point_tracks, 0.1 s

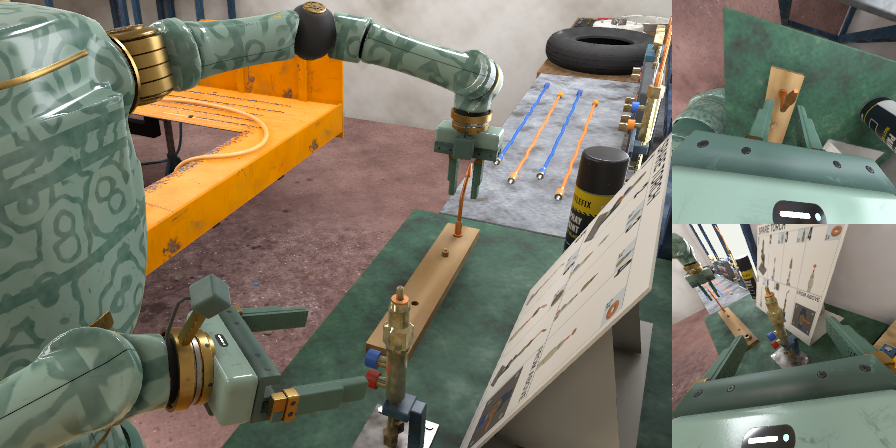R -14 123 598, 85 0 53, 48 41 -77, 110. L 235 -64 1136, 1 88 48, 91 20 -37, 30. Base. Camera 602, -1 -88 -48
0: (201.5, 364.6, 0.534)
1: (292.2, 314.3, 0.648)
2: (354.7, 391.5, 0.547)
10: (469.1, 126.5, 1.078)
11: (476.2, 190.9, 1.127)
12: (449.5, 186.1, 1.145)
base: (0.000, 0.000, 0.000)

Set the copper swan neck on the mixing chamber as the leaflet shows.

0: (201.3, 364.5, 0.534)
1: (292.0, 314.2, 0.648)
2: (354.5, 391.4, 0.547)
10: (468.7, 129.7, 1.081)
11: (475.9, 193.8, 1.129)
12: (449.3, 189.0, 1.148)
